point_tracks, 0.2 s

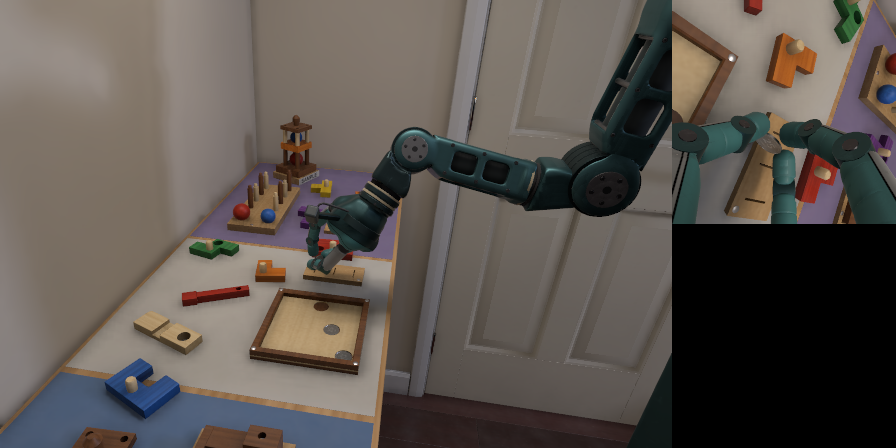R -33 50 799, -58 47 67, 20 -72 67, 16, tips 0 -21 152, 5 3 151, -19 11 152. Base. Camera 477, 4 -89 -45
0: (358.6, 219.2, 0.718)
1: (313.9, 260.1, 0.787)
2: (318.5, 244.5, 0.811)
3: (0.000, -0.021, 0.152)
4: (0.005, 0.003, 0.151)
5: (-0.019, 0.011, 0.152)
base: (0.000, 0.000, 0.000)

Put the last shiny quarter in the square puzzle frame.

0: (345.9, 221.2, 0.687)
1: (312.8, 266.6, 0.766)
2: (321.4, 252.9, 0.788)
3: (0.000, -0.020, 0.152)
4: (0.005, 0.002, 0.151)
5: (-0.018, 0.010, 0.151)
base: (0.000, 0.000, -0.001)
